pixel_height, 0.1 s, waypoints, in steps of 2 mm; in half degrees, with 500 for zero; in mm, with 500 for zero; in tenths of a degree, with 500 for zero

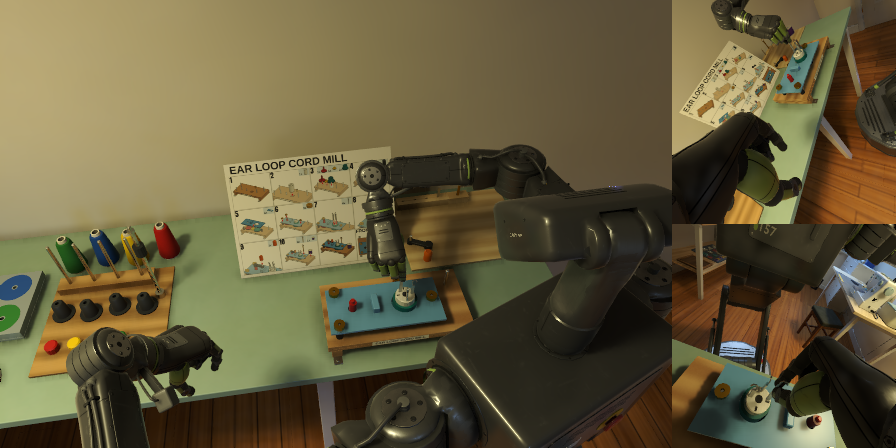R 115 829 662, 23 97 -8, 2 -8 -100, 0, tips 15 39 124, 17 51 126, 6 45 62, -10 43 56, -22 42 51. L -254 774 404, 1 100 0, -61 0 -79, 25, tips 15 -19 125, 15 -74 125, 7 -44 74, -10 -40 66, -21 -39 60. Base. Camera 1770, -2 71 70, 100 3 0

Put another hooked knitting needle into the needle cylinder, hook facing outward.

R398275468503505498501t503512496i501488495m500499500r500500500l500500500 L202376498500500499499t500500500m500500500r500500499l499500500 B500500500
